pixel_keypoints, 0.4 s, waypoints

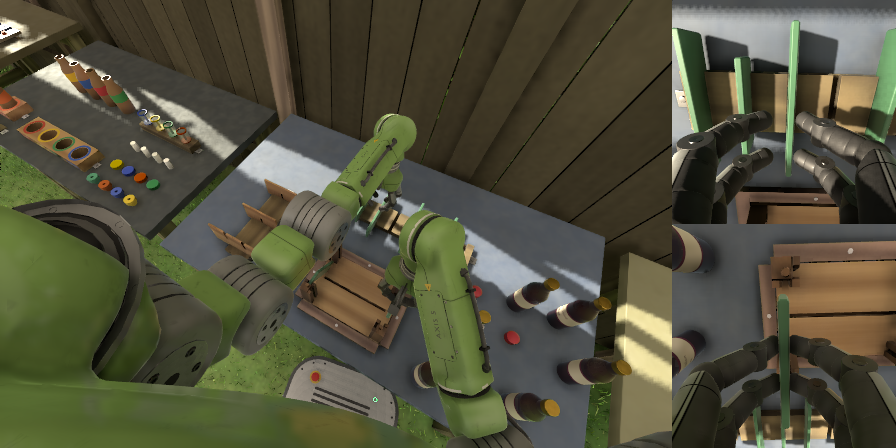R 144 153 643, 1 51 86, -87 -43 26, 2, tips 18 -8 146, 18 9 146, -18 9 146, -18 -9 145. L 129 -70 860, -1 54 84, 87 43 -26, 19, tips 18 17 146, 18 -18 146, -18 -17 147, -18 17 146. Base. Camera 793, 0 -52 -85

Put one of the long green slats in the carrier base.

R570576512562608510556603507t500522488i500469481m500469481r500530482 L557413543557457538544448540t500500500i500500500m500501500r500500500 B500500500
